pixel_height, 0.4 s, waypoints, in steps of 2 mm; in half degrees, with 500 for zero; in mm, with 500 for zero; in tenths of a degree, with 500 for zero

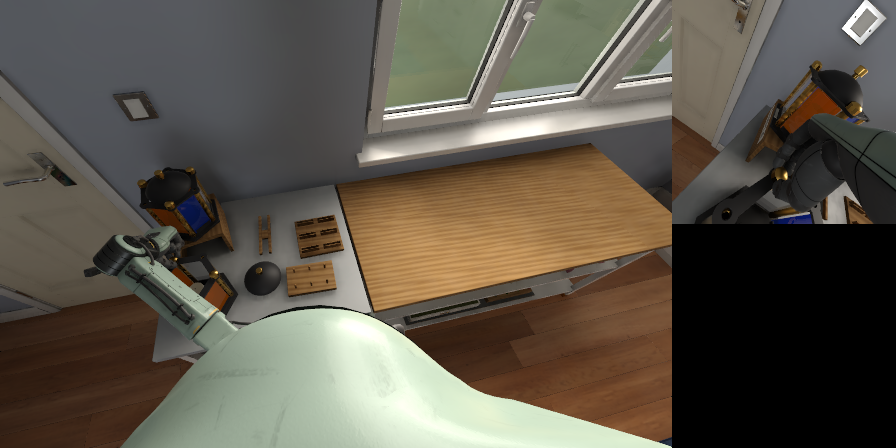R -497 740 389, 0 100 -1, -22 1 98, 14, tips 16 35 148, 31 68 150, 8 69 150, -13 51 68. Base. Camera 1667, 0 82 57, 100 0 0

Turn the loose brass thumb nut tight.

R172257463500531500486t509531489i496484494m499485493r500500500 B500500500
